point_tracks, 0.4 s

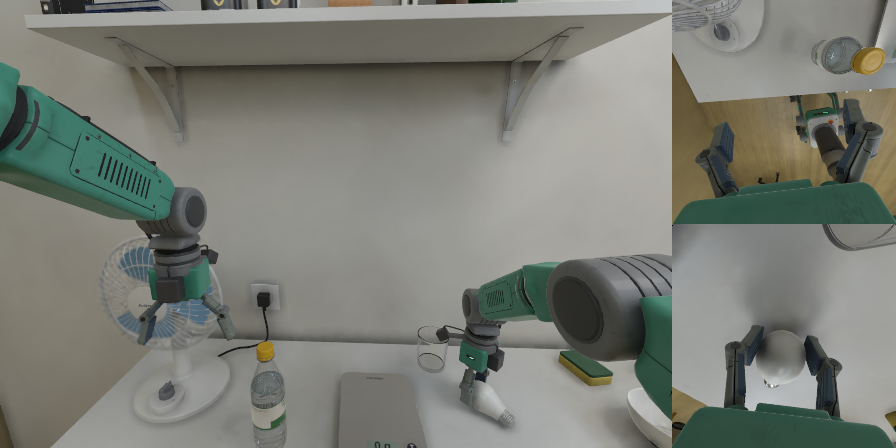R 315 385 674, 0 97 23, 77 -14 62, 51. L -245 192 489, 0 97 23, 100 -2 8, 116. Base. Camera 558, 0 -97 -23
0: (478.3, 345.0, 0.646)
1: (464.5, 398.8, 0.652)
2: (479.5, 383.6, 0.695)
10: (179.5, 270.5, 0.462)
11: (230.0, 335.8, 0.495)
12: (145.4, 340.0, 0.484)
base: (0.000, 0.000, 0.000)

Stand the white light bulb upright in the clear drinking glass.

0: (480.6, 328.2, 0.636)
1: (467.2, 382.2, 0.644)
2: (480.9, 369.1, 0.684)
10: (179.4, 270.5, 0.462)
11: (229.9, 335.9, 0.495)
12: (145.2, 340.0, 0.484)
